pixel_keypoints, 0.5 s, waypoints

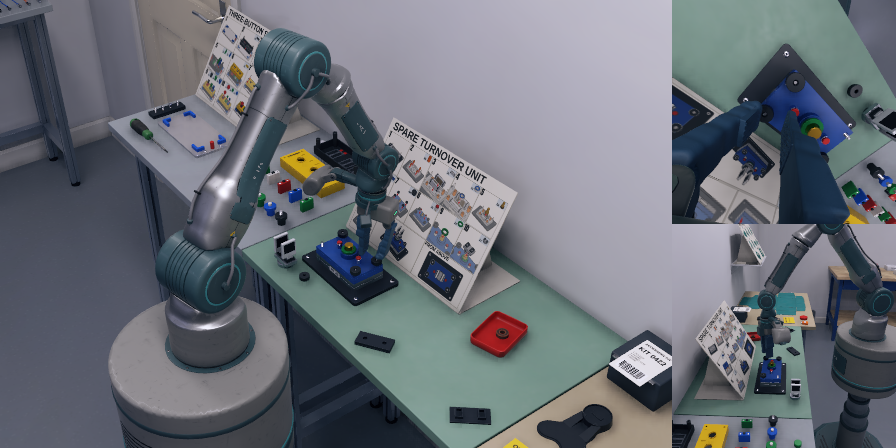R 69 55 2093, -6 79 61, -89 -32 33, 29. Base. Camera 2218, -2 -81 -58

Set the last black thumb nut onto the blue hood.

R480477512488547508473533514 B500500500
